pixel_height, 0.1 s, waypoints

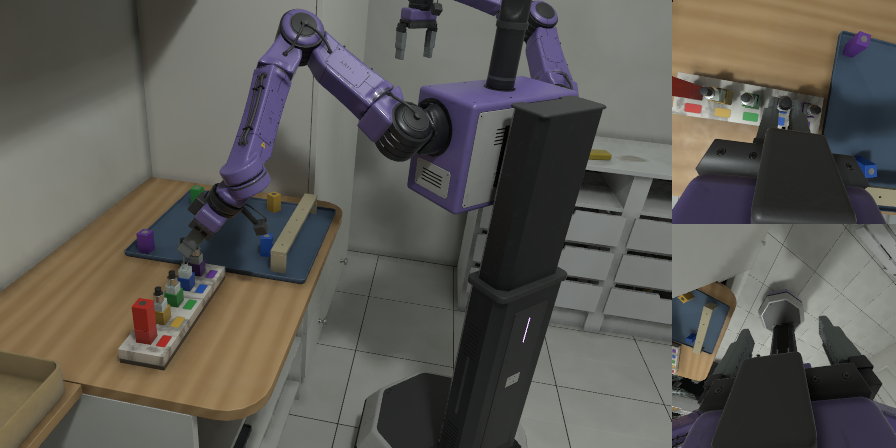R 242 285 1634, 0 100 0, 84 0 54, 94. L -260 573 972, -57 82 10, 17 0 98, 19. Base. Camera 704, 3 46 89, 100 -6 0

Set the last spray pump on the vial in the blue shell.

R413053418 L188248125500500500494 B500500500
